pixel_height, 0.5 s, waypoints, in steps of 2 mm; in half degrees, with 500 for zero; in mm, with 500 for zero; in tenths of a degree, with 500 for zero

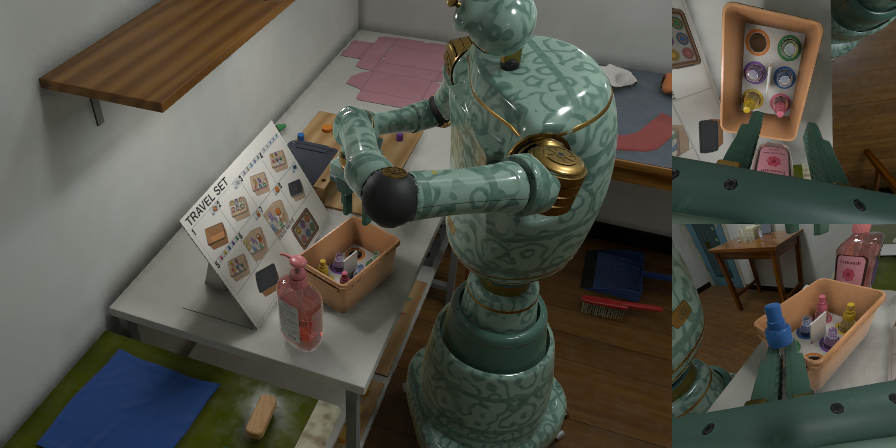R 58 973 1307, 14 33 -93, -99 -6 -16, 6. L 31 896 1139, 1 100 -1, 73 -2 -69, 43. Base. Camera 1898, -1 63 78, 100 2 0

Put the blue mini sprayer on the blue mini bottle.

R361221470472502491495 L358205509500420501500 B500500500
